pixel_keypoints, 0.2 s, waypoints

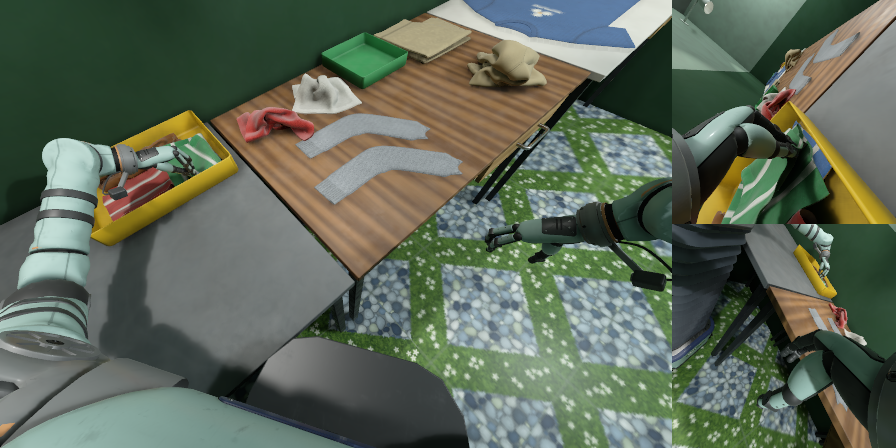R 336 54 465, 6 51 86, -92 -30 24, 61, tips 13 3 105, 18 77 106, 4 77 105. L -378 -136 635, 31 28 91, -71 70 3, 0, tips 13 -35 106, 17 -42 105, 5 -39 106. Base. Head 14 49. Camera 1287, -5 -50 -86

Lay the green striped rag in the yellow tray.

R721493501699553500649530502t500500500i500499500m500500500 L302384501347428499352421498t501482493i499511496m500506497 B500500500 E499500
